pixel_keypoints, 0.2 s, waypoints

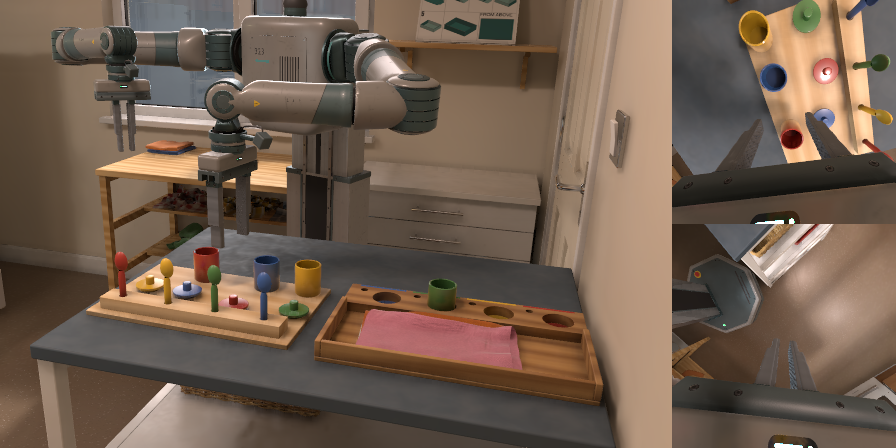R -537 -199 1616, -3 95 30, -89 11 -45, 16. L -203 21 1219, -3 95 31, -42 27 -86, 74. Base. Camera 505, 3 -95 -30

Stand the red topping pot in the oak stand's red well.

R288312500298382500284383500 L372434514359533514388512512 B500500500
